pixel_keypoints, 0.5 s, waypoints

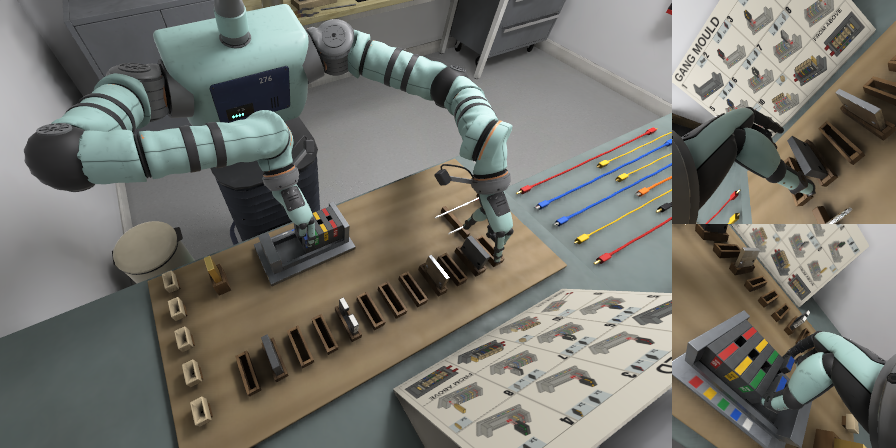R -69 14 678, -4 53 85, 46 76 -45, 35, tips 11 7 104, 13 72 105, 5 38 53. L 292 35 658, 0 59 81, -46 -72 53, 53, tips 13 5 105, 13 -84 106, 5 -36 63. Camera 646, -1 -59 -81

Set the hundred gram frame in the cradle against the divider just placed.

R461454530461500515469521522t503518498i501482498m500500500 L669468501631504503658547498t500501500i500500500m500500500
